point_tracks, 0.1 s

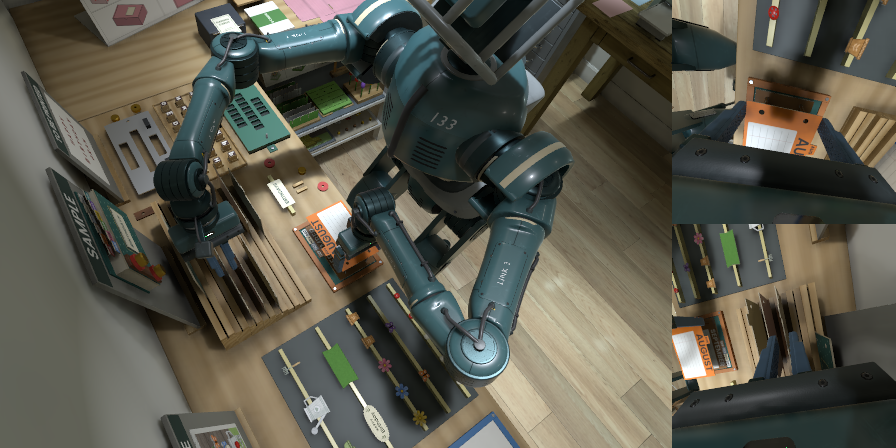R -207 78 798, 14 70 70, -84 47 -29, 16. L 51 70 961, -10 49 87, -84 43 -34, 100. Base. Camera 936, 9 -49 -87
0: (200.7, 219.7, 0.714)
1: (232.9, 259.9, 0.804)
2: (215.3, 269.5, 0.793)
10: (366.2, 228.7, 0.857)
11: (335.5, 266.6, 0.941)
12: (379.1, 242.2, 0.981)
base: (0.000, 0.000, 0.000)

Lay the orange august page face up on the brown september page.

0: (202.3, 221.4, 0.720)
1: (233.5, 261.5, 0.810)
2: (215.9, 270.8, 0.799)
10: (365.5, 229.8, 0.860)
11: (335.7, 267.0, 0.945)
12: (377.7, 243.6, 0.984)
